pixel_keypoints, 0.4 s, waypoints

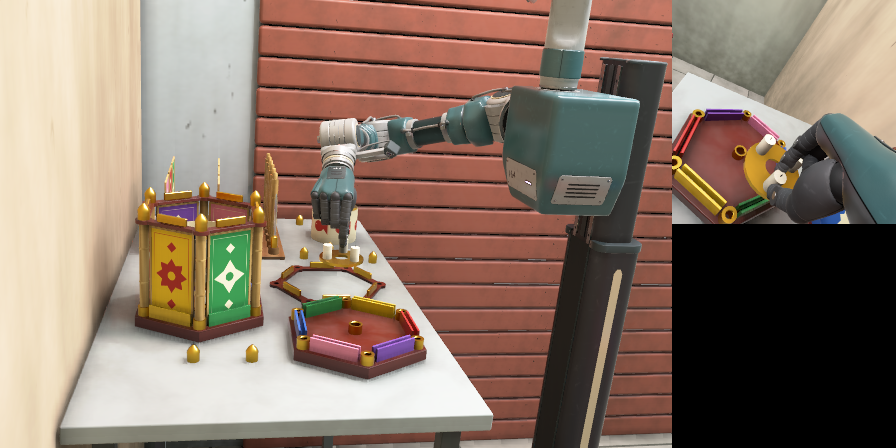R 13 28 1222, 0 100 4, -11 4 -99, 4, tips 15 33 124, 16 58 125, 7 45 63, -10 42 56, -22 42 51. Base. Camera 514, 7 -96 -28

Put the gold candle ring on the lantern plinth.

R515484457518585457518587460t502516494i503483494m500500500r500500500l500500500 B500500500
